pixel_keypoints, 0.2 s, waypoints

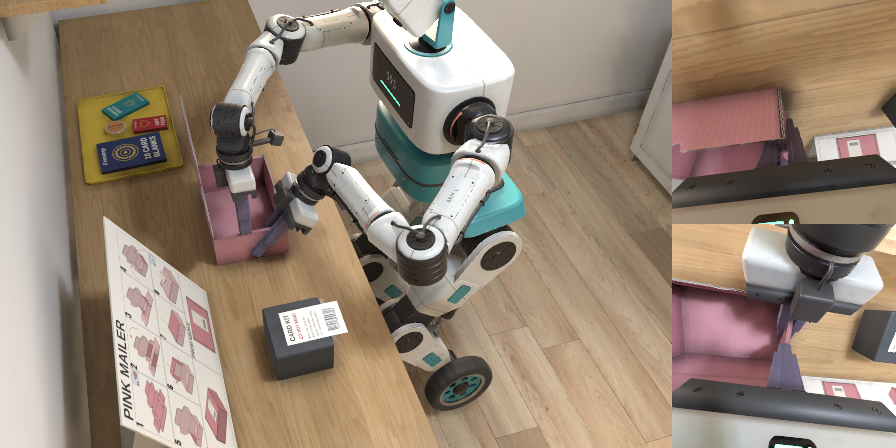R -188 7 1535, 2 77 64, 28 61 -74, 0. L -168 50 1580, -62 66 43, 27 69 -67, 10. Base. Camera 1199, 1 -70 -72

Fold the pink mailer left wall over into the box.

R401405502405470504408483498 L454472498423541493418517501 B500500500
